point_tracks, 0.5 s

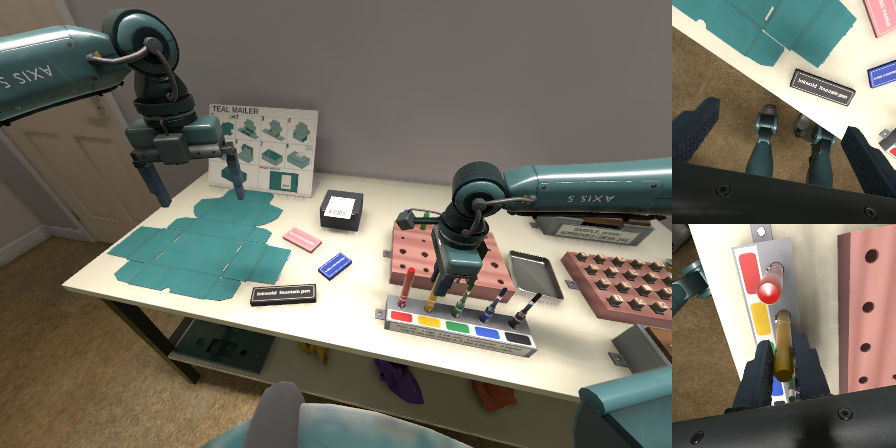R 195 114 473, 1 77 64, 13 -63 76, 20. L -226 -49 423, 0 77 64, 98 -12 14, 110. Base. Camera 513, 0 -77 -64
0: (456.9, 236.3, 0.396)
1: (440.0, 291.7, 0.458)
2: (436.1, 274.6, 0.488)
10: (172.4, 121.1, 0.346)
11: (241.6, 190.1, 0.432)
12: (160.4, 198.0, 0.413)
base: (0.000, 0.000, 0.000)

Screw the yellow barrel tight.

0: (456.9, 236.5, 0.396)
1: (446.0, 290.7, 0.459)
2: (430.3, 275.5, 0.486)
10: (172.4, 121.1, 0.346)
11: (241.6, 190.2, 0.432)
12: (160.4, 198.1, 0.413)
